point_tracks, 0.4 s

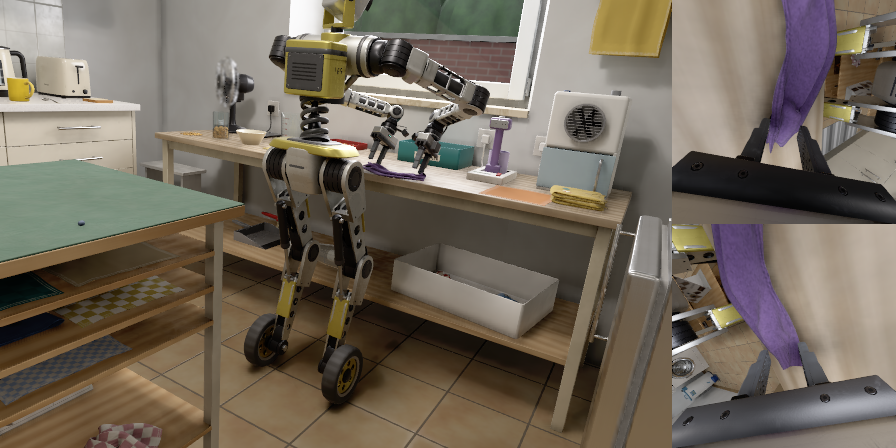R 311 -210 1899, -40 91 -14, 54 35 76, 39. L 158 -262 2032, -40 91 -14, -66 -39 -64, 39. Base. Camera 1121, 8 -96 -28
0: (429.3, 139.0, 1.916)
1: (414.1, 163.7, 1.877)
2: (420.7, 170.6, 1.922)
10: (385.7, 131.8, 2.049)
11: (369.7, 154.6, 2.013)
12: (378.7, 161.5, 2.051)
base: (0.000, 0.000, 0.000)

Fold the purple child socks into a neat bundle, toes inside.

0: (432.5, 137.8, 1.932)
1: (417.2, 161.9, 1.891)
2: (424.3, 169.4, 1.940)
10: (389.1, 130.7, 2.064)
11: (372.9, 153.0, 2.027)
12: (382.6, 160.5, 2.068)
